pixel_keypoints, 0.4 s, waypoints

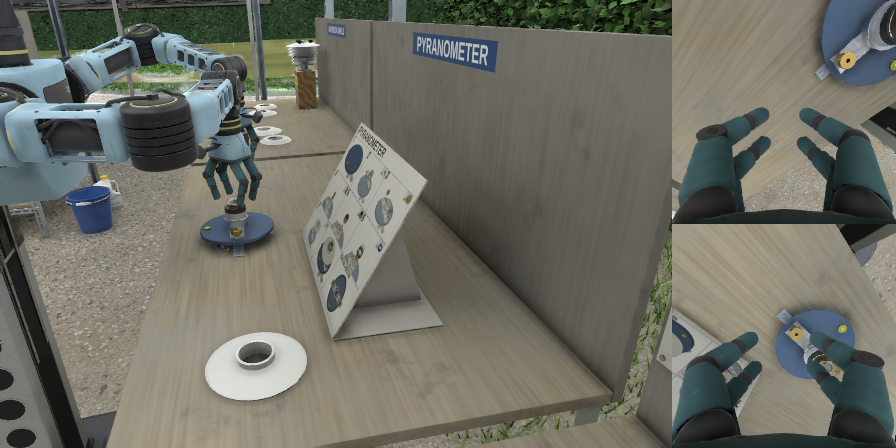R -218 -64 1033, 3 91 41, -83 -21 51, 53, tips 19 -34 130, 19 34 131, -19 34 131, -19 -34 131. L -258 -179 1285, 3 91 40, -55 35 -76, 30, tips 19 24 131, 19 -23 131, -19 -23 131, -19 23 131. Base. Camera 498, -3 -91 -41

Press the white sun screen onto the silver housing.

R397417334419518336388504346t500500500i500500500m500500500r500500500 L398331500395403497411394502t500499500i500500500m500500500r500500500
